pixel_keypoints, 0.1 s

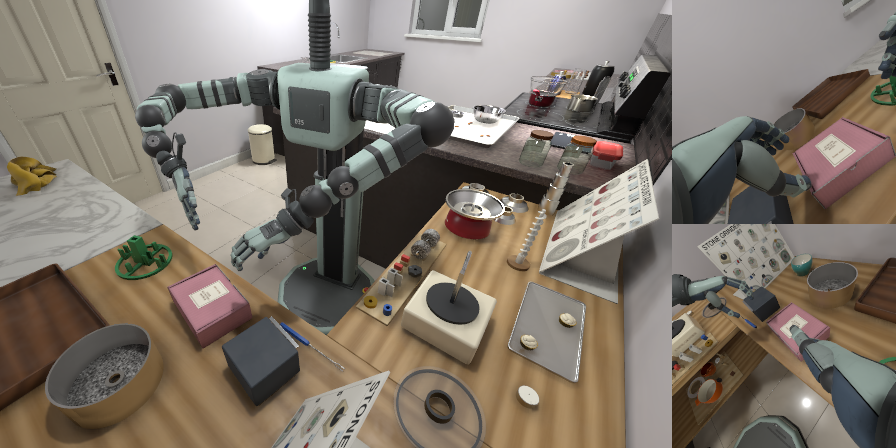R -336 -67 842, 85 33 40, -17 90 -39, 24, tips 47 87 62, 22 118 84, 4 129 86, -15 122 82. L -198 76 701, -45 70 56, 70 -11 71, 50, tips 12 -8 105, 18 -71 105, 3 -70 105, -10 -71 102. Base. Camera 651, 2 -81 -58

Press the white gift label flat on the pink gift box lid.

R330436500380454498376470502t500500500i501502497m500500501r500500500 L444490482434540484405546472t500499500i500500500m500499500r500500500 B500500500
